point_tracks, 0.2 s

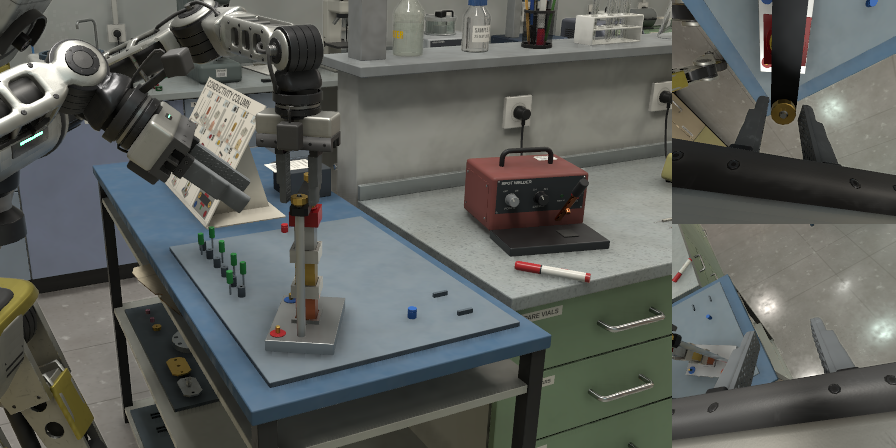R -111 -37 866, 78 55 29, 11 34 -93, 55. L -53 -42 1123, 0 94 35, 96 10 -27, 33. Base. Camera 607, 0 -94 -34
0: (144.2, 126.1, 0.831)
1: (236.2, 179.9, 0.901)
2: (235.4, 199.9, 0.831)
10: (296.9, 112.1, 1.082)
11: (315.9, 195.5, 1.116)
12: (281.6, 192.3, 1.131)
base: (0.000, 0.000, 0.000)

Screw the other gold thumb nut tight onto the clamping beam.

0: (144.1, 126.4, 0.831)
1: (236.1, 180.2, 0.901)
2: (235.2, 200.2, 0.831)
10: (297.0, 112.1, 1.082)
11: (316.8, 193.5, 1.125)
12: (280.4, 194.3, 1.122)
